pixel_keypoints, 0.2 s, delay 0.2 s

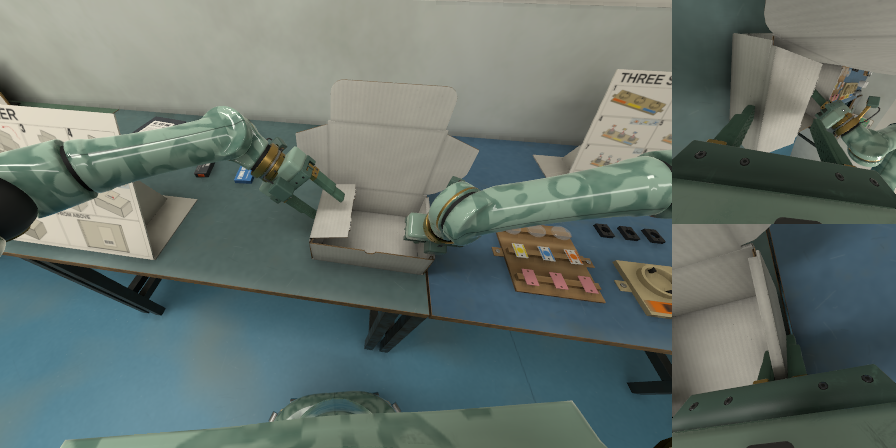R 199 35 536, 7 24 97, 99 13 -10, 9. L -25 -41 484, 72 50 47, 68 -36 -65, 78. Base. Camera 470, 0 -60 -80

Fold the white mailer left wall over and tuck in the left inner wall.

R602507507578522505588523507 L451420499505470552474486510 B500500500
